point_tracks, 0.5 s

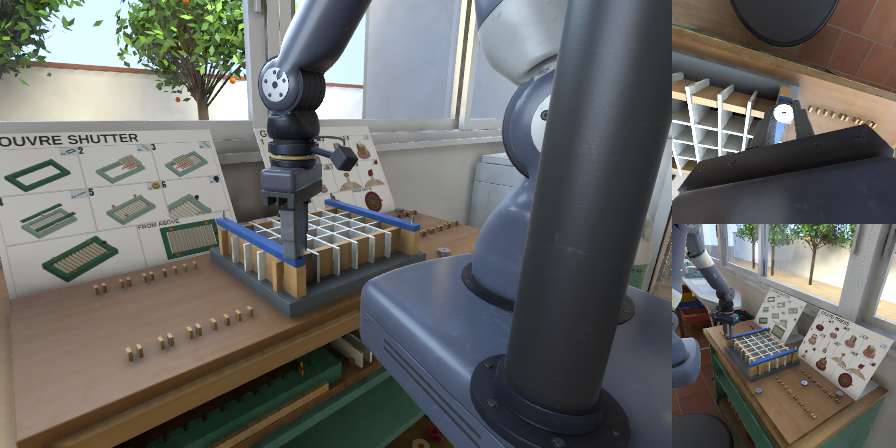R -60 33 557, -1 96 29, -29 28 -91, 25. Base. Camera 317, 2 -96 -29
0: (292.9, 164.3, 0.522)
1: (300.2, 240.3, 0.578)
2: (288.2, 250.4, 0.537)
base: (0.000, 0.000, 0.000)

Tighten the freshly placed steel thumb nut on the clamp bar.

0: (292.4, 163.5, 0.521)
1: (299.7, 238.0, 0.585)
2: (287.7, 251.9, 0.528)
